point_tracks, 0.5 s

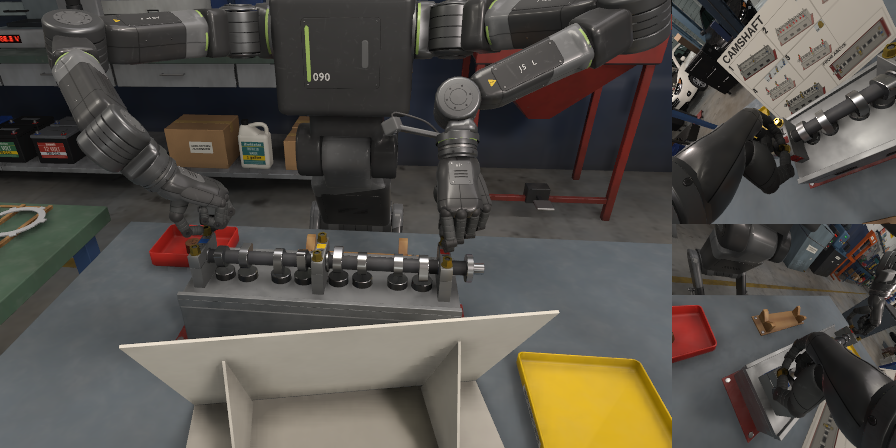R -214 19 813, 2 86 51, 89 -25 39, 2, tips 18 34 106, 20 58 108, 6 43 64, -10 41 57, -21 41 52. L 175 35 768, 3 86 51, 5 -51 86, 3, tips 17 -34 106, 18 -58 108, 6 -45 64, -10 -41 57, -22 -41 52. Base. Camera 582, -2 -86 -50
0: (196.1, 168.8, 0.752)
1: (201.3, 236.0, 0.808)
2: (214.0, 232.7, 0.817)
3: (0.018, 0.034, 0.106)
4: (0.020, 0.058, 0.108)
5: (0.006, 0.043, 0.064)
6: (-0.010, 0.041, 0.057)
7: (-0.021, 0.041, 0.052)
10: (452.1, 176.2, 0.707)
11: (444.1, 240.9, 0.778)
12: (446.3, 248.8, 0.758)
13: (0.017, -0.034, 0.106)
14: (0.018, -0.058, 0.108)
15: (0.006, -0.045, 0.064)
16: (-0.010, -0.041, 0.057)
17: (-0.022, -0.041, 0.052)
base: (0.000, 0.000, 0.000)

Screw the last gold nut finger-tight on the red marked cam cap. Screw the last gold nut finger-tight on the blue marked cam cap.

0: (193.6, 169.0, 0.751)
1: (200.6, 233.8, 0.815)
2: (210.9, 235.6, 0.809)
3: (0.018, 0.040, 0.103)
4: (0.020, 0.050, 0.103)
5: (0.006, 0.044, 0.063)
6: (-0.010, 0.042, 0.056)
7: (-0.022, 0.042, 0.051)
10: (451.5, 176.4, 0.707)
11: (448.2, 243.0, 0.773)
12: (440.3, 247.7, 0.762)
13: (0.018, -0.040, 0.103)
14: (0.019, -0.051, 0.104)
15: (0.006, -0.044, 0.064)
16: (-0.010, -0.043, 0.056)
17: (-0.022, -0.042, 0.051)
